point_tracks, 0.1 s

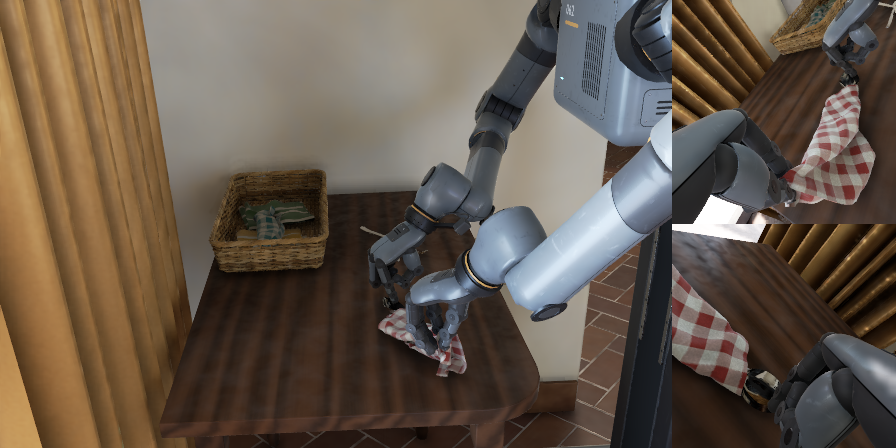R 106 131 1261, 4 92 40, -96 14 -24, 0, tips 24 44 80, 23 47 124, 6 43 75, -13 40 67. L 150 162 977, 5 88 46, 82 22 -52, 0, tips 13 -40 124, 23 -46 123, 6 -52 126, -13 -48 121. Base. Camera 648, -4 -92 -40
0: (392.0, 234.8, 1.213)
1: (397.2, 292.7, 1.263)
2: (387.0, 294.5, 1.258)
3: (0.024, 0.044, 0.080)
4: (0.023, 0.047, 0.124)
5: (0.006, 0.043, 0.075)
6: (-0.013, 0.040, 0.067)
10: (440.8, 264.3, 0.921)
11: (445.6, 337.9, 0.972)
12: (433.1, 333.6, 0.982)
13: (0.013, -0.040, 0.124)
14: (0.023, -0.046, 0.123)
15: (0.006, -0.052, 0.126)
16: (-0.013, -0.048, 0.121)
base: (0.000, 0.000, 0.000)

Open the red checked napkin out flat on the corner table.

0: (391.6, 232.3, 1.223)
1: (396.8, 289.8, 1.273)
2: (386.8, 291.6, 1.268)
3: (0.024, 0.044, 0.081)
5: (0.006, 0.044, 0.076)
6: (-0.013, 0.041, 0.067)
10: (440.6, 264.2, 0.921)
11: (445.4, 337.8, 0.972)
12: (432.9, 333.5, 0.982)
13: (0.021, -0.074, 0.107)
14: (0.022, -0.030, 0.115)
15: (0.006, -0.038, 0.120)
